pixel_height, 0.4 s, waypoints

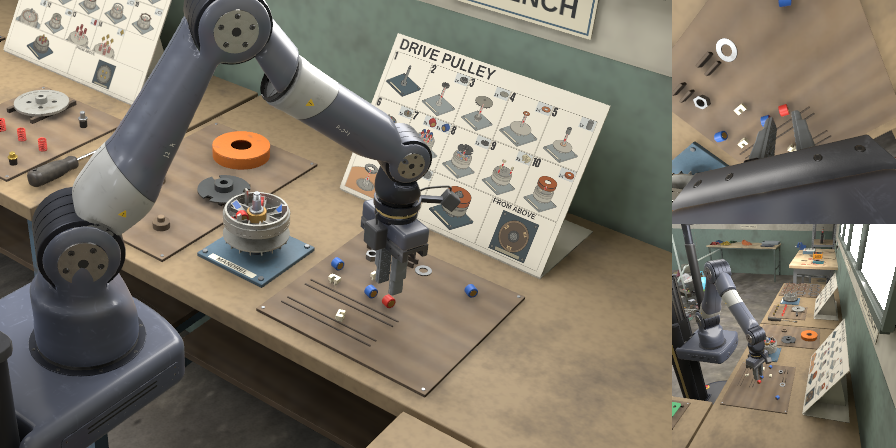R 128 951 1313, -1 100 0, 53 0 -85, 25. Base. Camera 1000, 3 54 84, 100 -5 0

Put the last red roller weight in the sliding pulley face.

R387292026500497500500 B500500500
